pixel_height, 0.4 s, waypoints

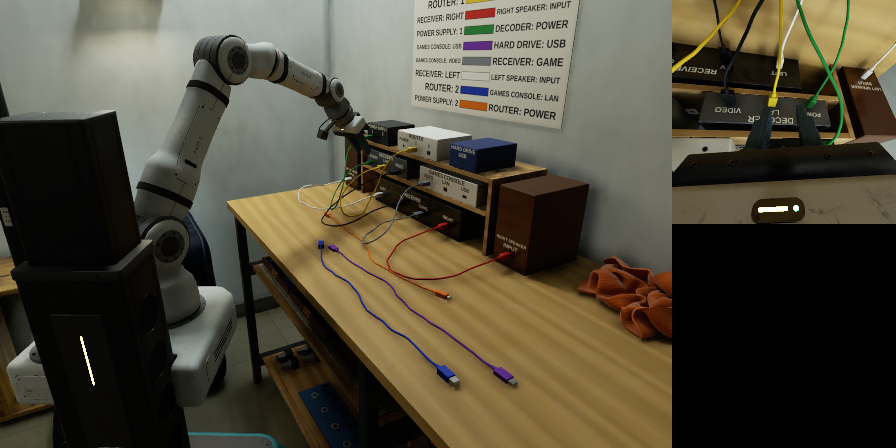R 73 296 1405, 44 81 40, -68 0 74, 29. Base. Camera 491, -1 36 93, 100 3 0

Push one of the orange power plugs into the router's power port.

R344155182499456501471
